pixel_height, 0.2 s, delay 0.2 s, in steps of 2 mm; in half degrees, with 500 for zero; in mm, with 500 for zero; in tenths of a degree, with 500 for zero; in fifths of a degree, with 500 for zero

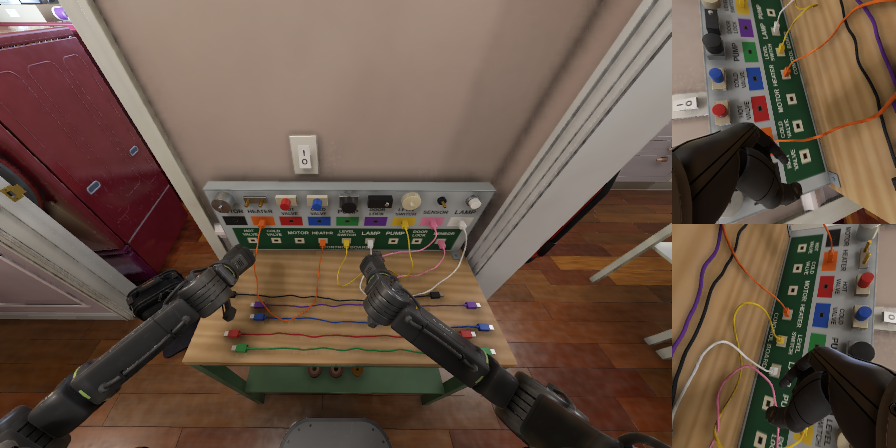R 127 541 359, 57 65 50, -66 0 75, 15, tips 13 20 105, 13 59 105, 6 36 62, -9 34 55, -18 33 50. L -272 513 363, -56 65 51, -67 0 -74, 16, tips 13 -20 104, 12 -59 105, 6 -37 62, -8 -33 55, -18 -33 50. Base. Head 0 45. Camera 1462, 0 71 71, 100 0 0

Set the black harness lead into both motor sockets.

R412274453500540499500t500500500m500500500r500500500l500500500 L228274456500460501501t499501500i500500500m500500500r500500500l500500500 B500500500 E501501
